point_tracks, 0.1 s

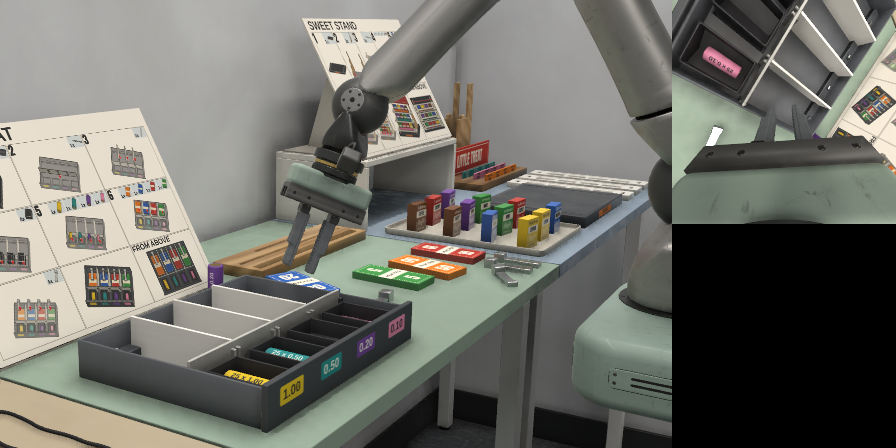R -48 49 1243, -36 93 0, -91 -35 -24, 22. Base. Camera 415, 2 -97 -22
0: (331.6, 176.5, 1.243)
1: (314.0, 264.8, 1.248)
2: (285.3, 254.2, 1.238)
base: (0.000, 0.000, 0.000)

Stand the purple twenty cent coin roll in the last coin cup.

0: (324.2, 176.6, 1.261)
1: (304.2, 263.5, 1.256)
2: (275.6, 251.4, 1.251)
